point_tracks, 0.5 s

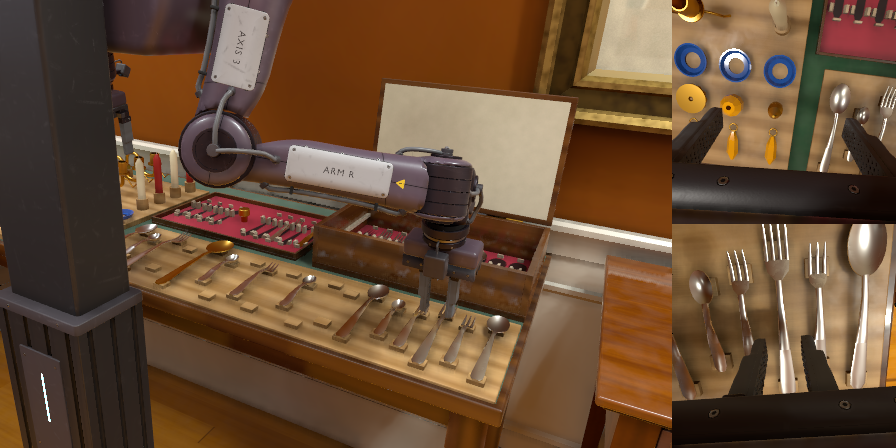R 162 130 867, 0 89 46, 90 20 -40, 30. L -511 -180 1213, -3 87 49, 91 24 -35, 110. Base. Camera 495, 5 -93 -36
0: (442.9, 238.9, 0.811)
1: (421.2, 300.5, 0.877)
2: (451.9, 308.8, 0.857)
10: (96.8, 89.2, 1.154)
11: (129.0, 147.8, 1.190)
12: (85.0, 137.2, 1.236)
base: (0.000, 0.000, 0.000)

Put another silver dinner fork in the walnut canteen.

0: (440.2, 253.8, 0.823)
1: (418.9, 313.9, 0.887)
2: (449.0, 322.5, 0.867)
10: (96.7, 89.2, 1.154)
11: (128.9, 147.8, 1.190)
12: (84.9, 137.2, 1.236)
